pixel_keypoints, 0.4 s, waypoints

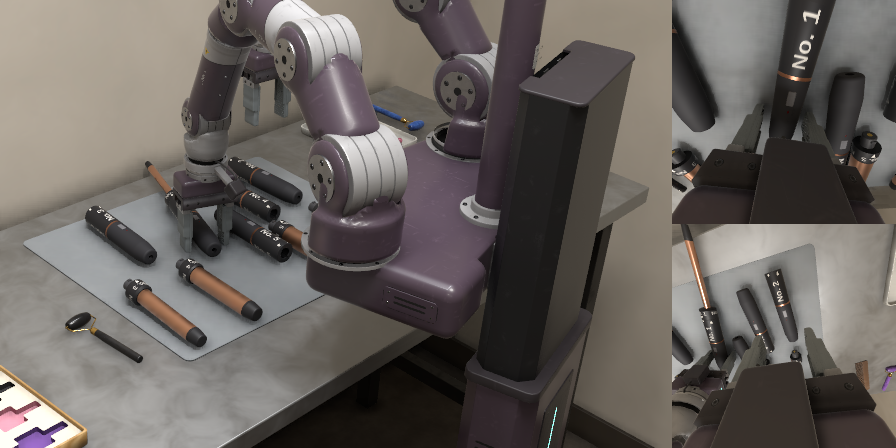R -123 -197 1985, -7 87 49, 74 -28 61, 56. L -218 25 1860, -7 87 48, 89 -17 43, 56. Base. Camera 1814, 7 -87 -49

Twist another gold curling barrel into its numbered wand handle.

R432239499 L370423499390513499347525499 B500500500
